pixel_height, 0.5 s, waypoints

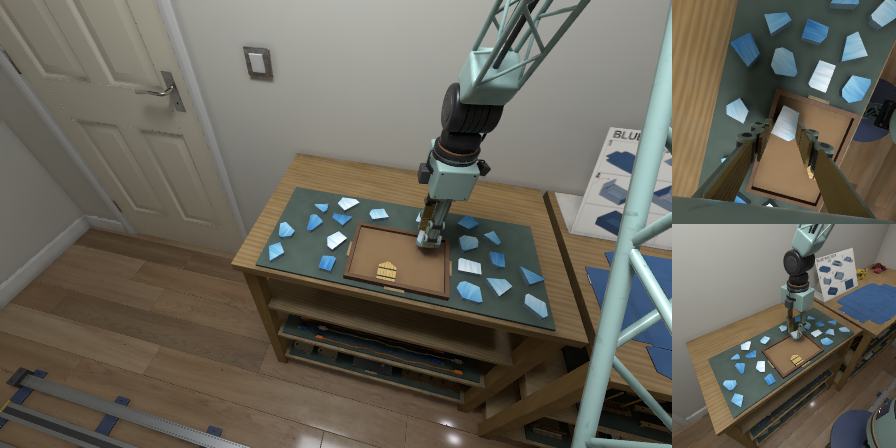R 242 598 529, -1 100 0, -8 0 -100, 48. Camera 674, 0 73 68, 100 0 0

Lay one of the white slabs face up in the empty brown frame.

R432231073500484499494
